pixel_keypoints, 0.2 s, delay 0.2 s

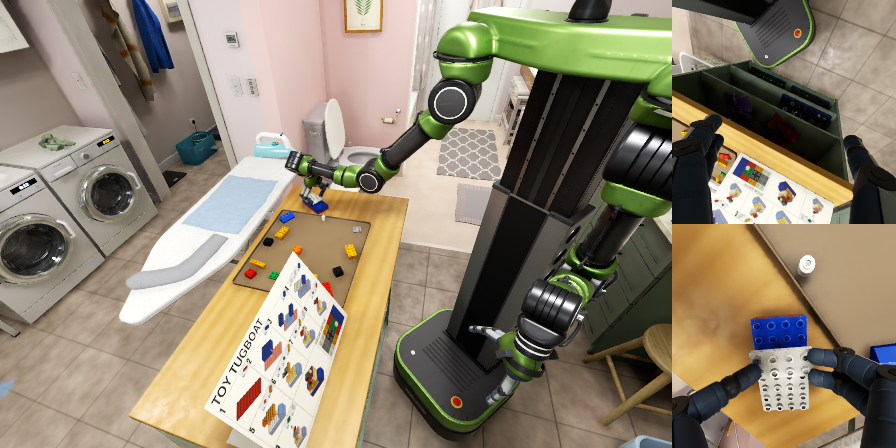R -93 -115 1423, 8 76 65, -77 46 -44, 44, tips 0 -30 129, 12 30 131, -12 30 131. L 341 318 700, -19 50 84, -4 85 -52, 126, tips 0 75 145, 12 -74 147, -12 -74 147. Base. Camera 880, -6 -76 -65

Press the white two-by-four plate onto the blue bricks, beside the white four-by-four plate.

R476432506484461503476467508t500514494i500488496m500488496 L683694500
